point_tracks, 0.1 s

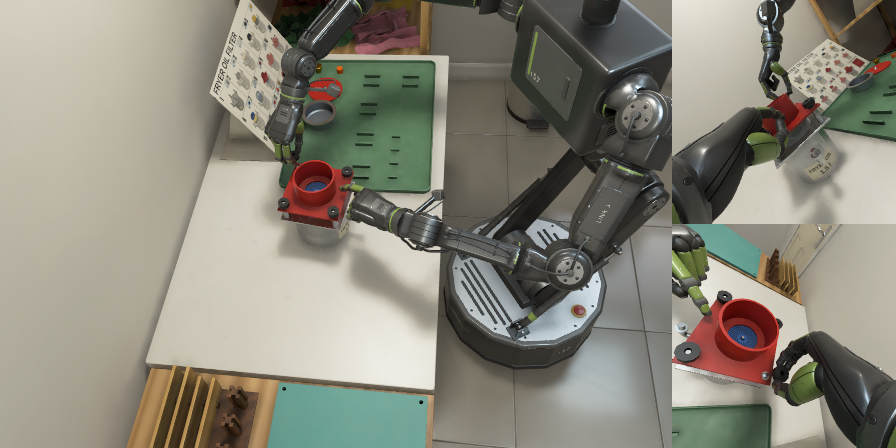R -104 -173 1519, 10 57 82, -49 74 -45, 20, tips 15 30 124, 23 65 125, 7 65 125, -10 43 56, -22 42 51. L 52 -31 1468, -37 20 91, 70 70 13, 0, tips 33 -78 95, 29 -110 121, 5 -40 64, -10 -38 58, -22 -37 55. Base. Camera 2087, -9 -57 -82
0: (284.7, 118.7, 1.421)
1: (297.2, 147.4, 1.529)
2: (288.6, 158.7, 1.510)
3: (0.015, 0.030, 0.124)
4: (0.023, 0.065, 0.125)
5: (0.007, 0.065, 0.125)
6: (-0.010, 0.043, 0.056)
7: (-0.022, 0.042, 0.051)
10: (378.5, 197.8, 1.359)
11: (359.7, 212.9, 1.469)
12: (353.9, 207.0, 1.467)
13: (0.033, -0.078, 0.095)
14: (0.029, -0.110, 0.121)
15: (0.005, -0.040, 0.064)
16: (-0.010, -0.038, 0.058)
17: (-0.022, -0.037, 0.055)
base: (0.000, 0.000, 0.000)

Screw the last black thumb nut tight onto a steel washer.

0: (287.4, 121.0, 1.425)
1: (298.2, 152.0, 1.529)
2: (293.0, 158.9, 1.517)
3: (0.017, 0.046, 0.119)
4: (0.022, 0.056, 0.122)
5: (0.006, 0.056, 0.122)
6: (-0.010, 0.043, 0.055)
10: (378.5, 197.8, 1.359)
11: (359.8, 212.8, 1.469)
12: (353.9, 206.9, 1.467)
14: (0.029, -0.110, 0.122)
17: (-0.022, -0.038, 0.055)
